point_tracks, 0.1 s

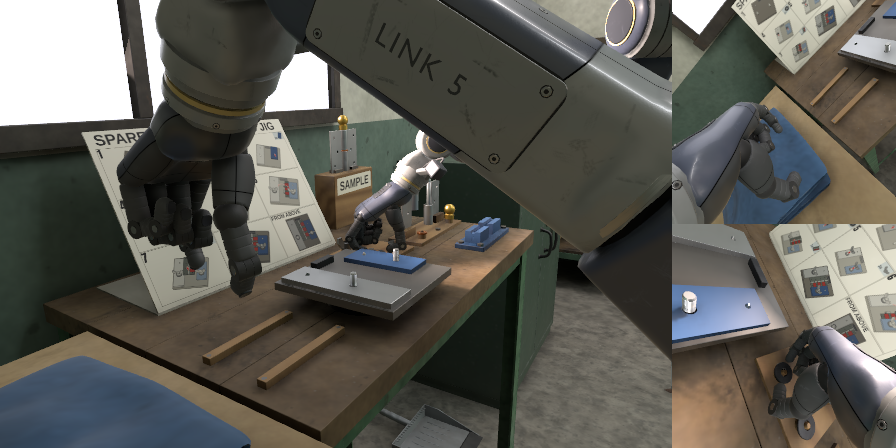R 77 59 888, 4 97 24, -100 5 -7, 20, tips 17 23 107, 17 71 108, 6 43 75, -10 40 66, -21 39 60. L -91 37 363, 4 97 25, 64 17 -75, 41, tips 15 -9 117, 15 -85 118, 6 -44 74, -10 -40 66, -21 -39 59. Base. Camera 296, -4 -97 -25
0: (375.1, 191.6, 0.858)
1: (386.6, 253.8, 0.889)
2: (365.7, 255.0, 0.886)
3: (0.017, 0.023, 0.107)
4: (0.017, 0.071, 0.108)
5: (0.006, 0.043, 0.075)
6: (-0.010, 0.040, 0.066)
7: (-0.021, 0.039, 0.060)
10: (199.3, 111.3, 0.333)
11: (235.3, 281.7, 0.341)
12: (199.3, 262.3, 0.386)
13: (0.015, -0.009, 0.117)
14: (0.015, -0.085, 0.118)
15: (0.006, -0.044, 0.074)
16: (-0.010, -0.040, 0.066)
17: (-0.021, -0.039, 0.059)
base: (0.000, 0.000, 0.000)

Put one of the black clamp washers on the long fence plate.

0: (375.1, 191.5, 0.858)
1: (385.8, 253.8, 0.889)
2: (366.5, 254.9, 0.886)
4: (0.018, 0.066, 0.108)
10: (199.6, 111.1, 0.333)
11: (235.7, 281.4, 0.341)
12: (199.7, 262.0, 0.386)
14: (0.015, -0.084, 0.118)
17: (-0.022, -0.039, 0.059)
